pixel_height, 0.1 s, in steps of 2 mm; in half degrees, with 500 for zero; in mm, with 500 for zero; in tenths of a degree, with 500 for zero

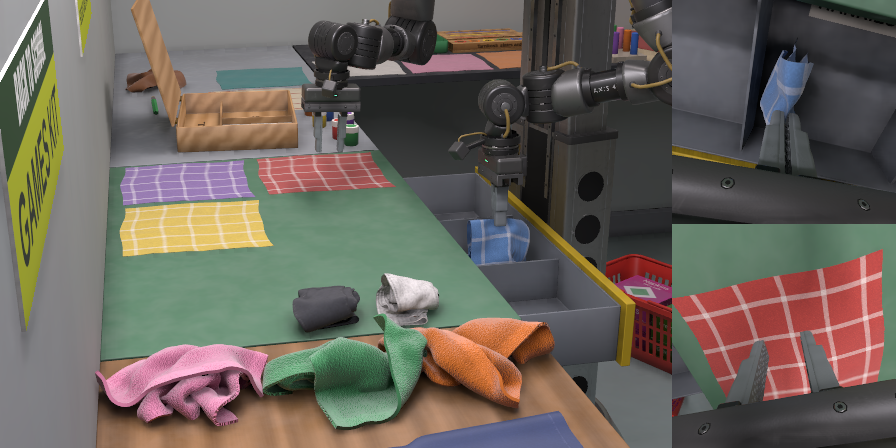R -21 560 1994, -5 100 -1, -98 -5 -18, 33. L 282 626 1736, 1 100 -7, -17 7 98, 2. Base. Camera 1437, 0 34 94, 100 1 0

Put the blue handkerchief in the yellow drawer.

R328144438 L495224397500500500498 B500500500
